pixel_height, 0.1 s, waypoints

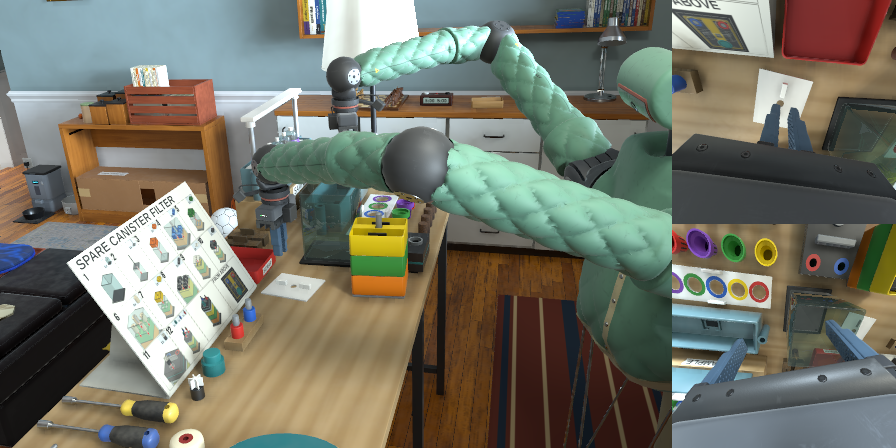R 6 470 1546, 0 100 0, 7 0 -100, 110. L -164 619 1324, 1 100 0, 40 0 92, 13. Base. Camera 717, -2 39 92, 100 5 0

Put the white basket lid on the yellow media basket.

R347156247500500500500 L278251089500500501500 B500500500
